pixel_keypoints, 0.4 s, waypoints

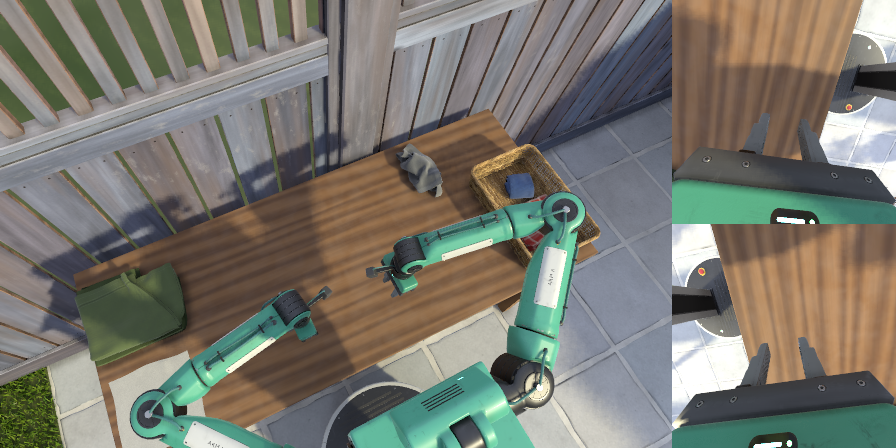R 159 180 1362, -13 50 86, -44 -81 40, 39. L -81 280 1312, 11 37 92, 44 81 -38, 39. Base. Camera 2326, 1 -43 -90

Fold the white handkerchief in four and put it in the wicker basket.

R564566500 L462636500 B501630501
